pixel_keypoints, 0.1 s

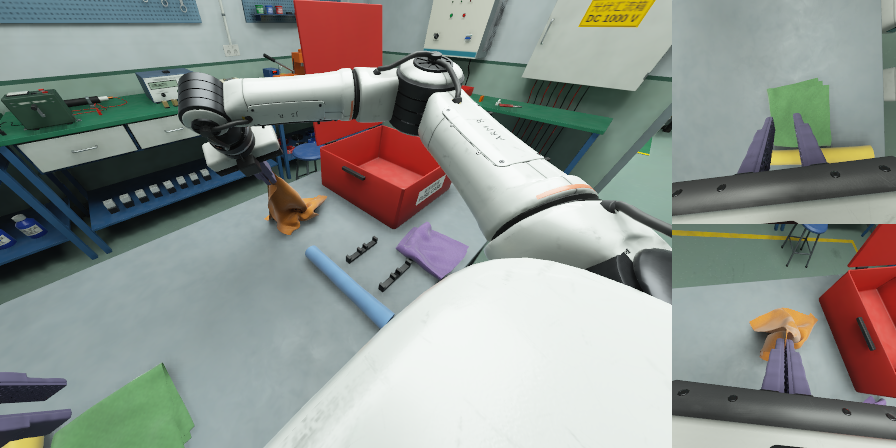R -166 -114 559, 4 18 98, 94 -35 2, 2. L -341 215 265, 4 58 81, 68 58 -45, 30. Base. Head -42 42. Camera 1307, 0 -74 -67

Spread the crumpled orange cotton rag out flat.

R409377447427422457432417458 L095789500 B500500500 E500500
